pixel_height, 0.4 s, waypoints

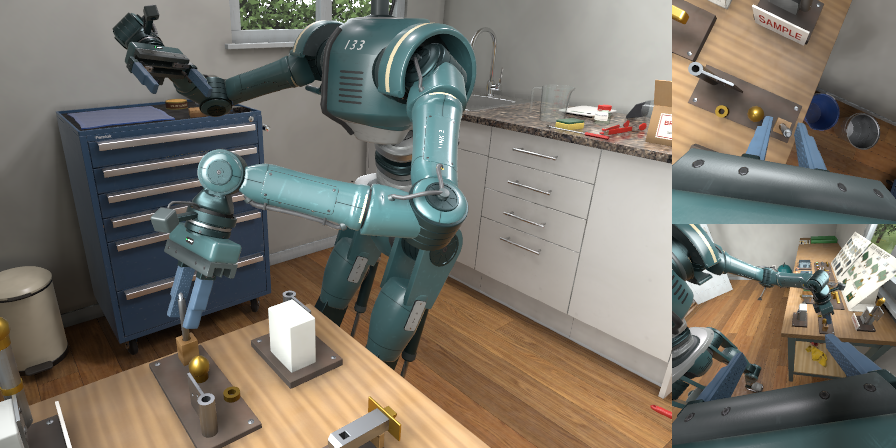R -303 133 1008, 62 47 -63, -64 -16 -75, 110. L -214 393 608, -28 91 -31, -73 1 69, 32. Base. Camera 479, 0 38 92, 100 0 0

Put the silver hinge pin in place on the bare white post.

R180087346 L182316083500500500500
